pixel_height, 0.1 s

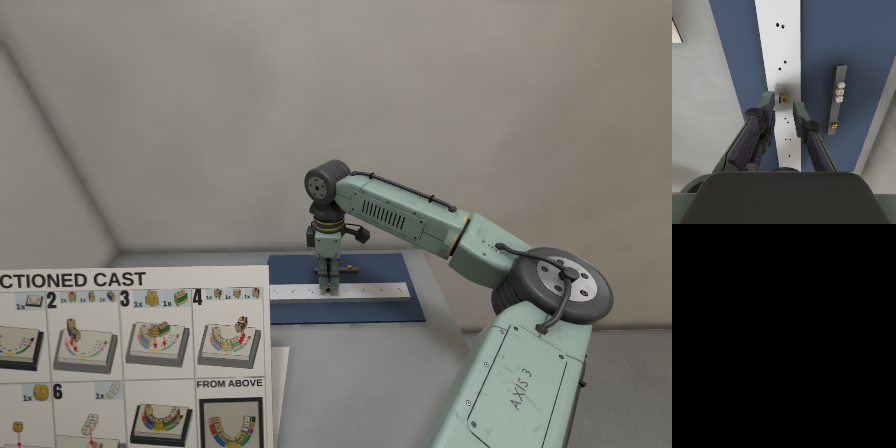R -15 448 461, -1 100 0, 6 0 100, 23. Base. Camera 518, 0 54 84, 100 0 0

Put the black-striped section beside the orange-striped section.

R329279060500500500500 B500500500
